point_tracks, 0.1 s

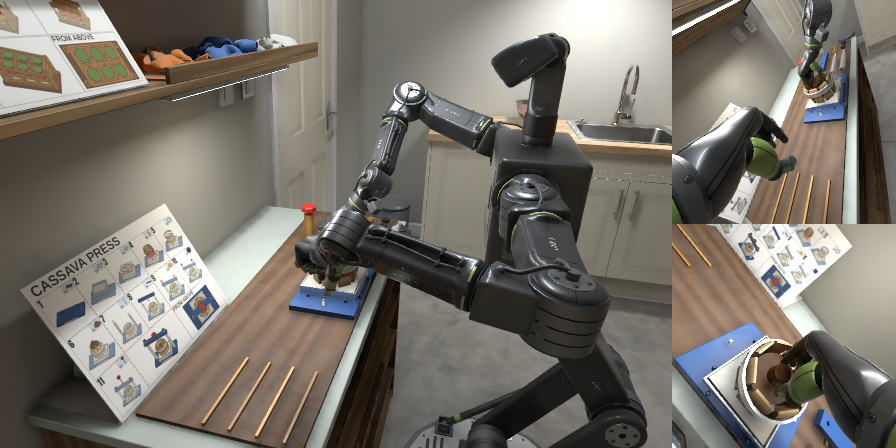R -4 84 1263, -1 91 40, -100 2 -8, 16, tips 14 25 124, 15 67 125, 7 45 63, -10 43 56, -22 42 51. L -21 108 899, -9 79 61, 32 60 -73, 12, tips 15 -27 124, 15 -66 126, 7 -43 74, -10 -40 66, -21 -39 59. Base. Camera 699, 0 -91 -40
0: (334.0, 212.9, 1.214)
1: (340.1, 254.9, 1.264)
2: (326.5, 255.2, 1.261)
3: (0.014, 0.025, 0.124)
4: (0.015, 0.067, 0.125)
5: (0.007, 0.045, 0.063)
6: (-0.010, 0.043, 0.056)
7: (-0.022, 0.042, 0.051)
10: (329.1, 230.7, 0.825)
11: (326.5, 286.6, 0.887)
12: (321.2, 274.6, 0.910)
13: (0.015, -0.027, 0.124)
14: (0.015, -0.066, 0.126)
15: (0.007, -0.043, 0.074)
16: (-0.010, -0.040, 0.066)
17: (-0.021, -0.039, 0.059)
base: (0.000, 0.000, 0.000)

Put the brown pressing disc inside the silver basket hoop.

0: (334.1, 213.5, 1.215)
1: (340.9, 255.4, 1.265)
2: (326.2, 255.8, 1.262)
3: (0.014, 0.022, 0.124)
4: (0.015, 0.070, 0.125)
6: (-0.010, 0.043, 0.055)
10: (329.2, 230.6, 0.825)
11: (326.6, 286.7, 0.887)
12: (321.2, 274.5, 0.911)
13: (0.015, -0.028, 0.124)
